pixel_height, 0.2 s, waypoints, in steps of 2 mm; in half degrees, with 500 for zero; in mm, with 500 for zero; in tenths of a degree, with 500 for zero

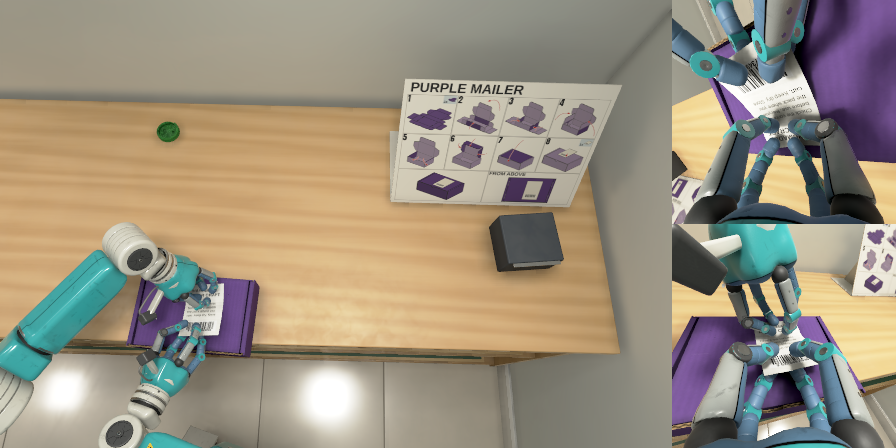R -275 921 112, 29 39 88, 69 55 -47, 20, tips 0 -16 123, 17 0 123, 0 17 123, -17 0 123. L -261 936 188, 34 93 -16, -87 25 -42, 18, tips 0 16 123, 16 0 123, 0 -16 123, -15 0 123. Base. Camera 1845, 1 94 34, 100 -1 0

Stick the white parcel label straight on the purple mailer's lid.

R190329461500500500495t500503500i497500500m500497500r503500500 L204294446499499501510t500510504i500500500m500500500r479500506 B500500500
